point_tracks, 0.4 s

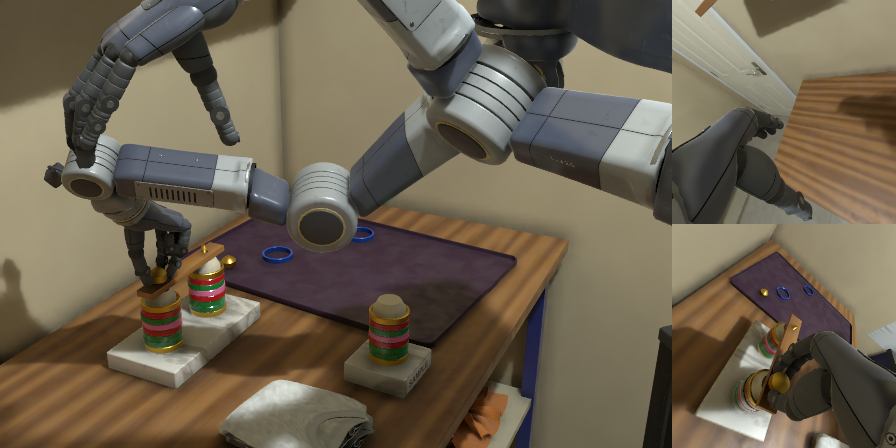R -268 73 1257, 1 92 40, 49 -35 80, 21, tips 17 29 125, 25 64 126, 6 65 125, -10 42 56, -22 42 51. L -147 -71 698, 1 92 40, 95 -13 27, 96, tips 15 12 123, 21 -106 124, 4 -106 125, -13 -107 122, -28 -104 102. Base. Camera 721, -1 -92 -40
0: (147.9, 197.1, 1.209)
1: (146.8, 277.2, 1.241)
2: (164.7, 266.3, 1.273)
3: (0.017, 0.029, 0.125)
4: (0.025, 0.064, 0.126)
5: (0.006, 0.065, 0.125)
6: (-0.010, 0.042, 0.056)
7: (-0.022, 0.042, 0.051)
10: (143.3, -10.6, 0.651)
11: (226.8, 131.2, 0.714)
12: (85.4, 145.0, 0.683)
13: (0.015, 0.012, 0.123)
14: (0.021, -0.106, 0.124)
15: (0.004, -0.106, 0.125)
16: (-0.013, -0.107, 0.122)
17: (-0.028, -0.104, 0.102)
base: (0.000, 0.000, 0.000)

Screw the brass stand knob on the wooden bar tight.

0: (148.7, 197.1, 1.209)
1: (151.6, 279.2, 1.234)
2: (161.2, 264.4, 1.279)
3: (0.017, 0.025, 0.125)
4: (0.025, 0.068, 0.126)
5: (0.006, 0.069, 0.125)
6: (-0.011, 0.042, 0.057)
7: (-0.021, 0.042, 0.051)
10: (144.0, -10.7, 0.650)
11: (227.5, 131.2, 0.713)
12: (86.1, 145.1, 0.682)
